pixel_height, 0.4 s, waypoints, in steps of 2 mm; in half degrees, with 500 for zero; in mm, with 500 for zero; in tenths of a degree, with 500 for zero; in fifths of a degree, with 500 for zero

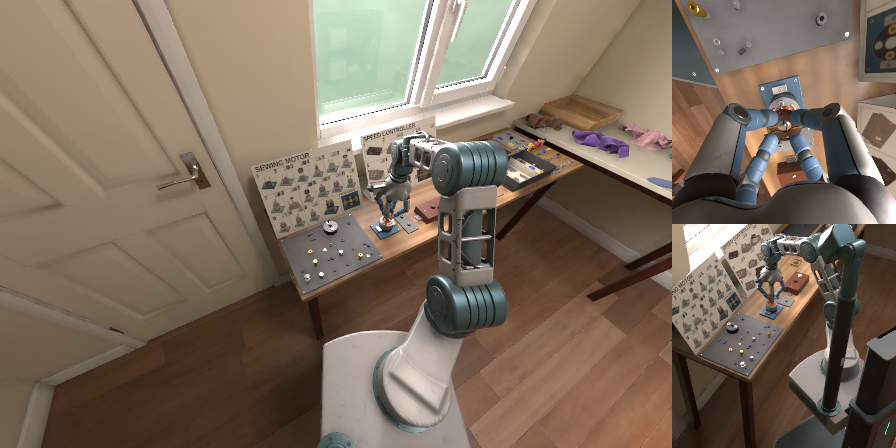R 211 641 604, 0 100 0, 52 0 85, 31, tips 0 -24 158, 25 0 158, 0 26 158, -25 0 158. Base. Head -1 50. Camera 1496, 0 77 64, 100 0 0

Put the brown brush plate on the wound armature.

R388212422500500500485t500509496i486500494m500486494r513500494 B500500500
